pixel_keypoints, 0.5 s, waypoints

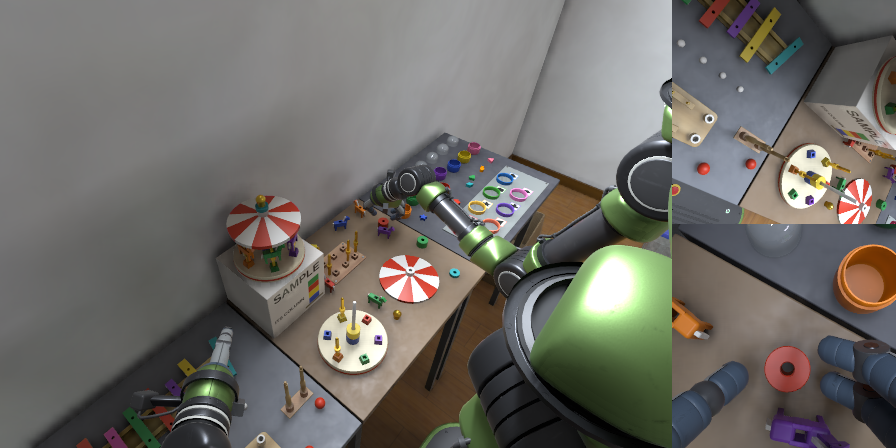R 146 -33 1292, 5 37 93, 99 8 -9, 40, tips 0 -29 145, 12 28 146, -12 28 146. L -175 235 614, -20 20 96, 16 -96 24, 126, tips 0 75 145, 12 -74 147, -12 -74 147. Base. Camera 934, 0 -72 -70

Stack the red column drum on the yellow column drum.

R548472521535494520556497519t500500500i500500500m500500500 B500500500
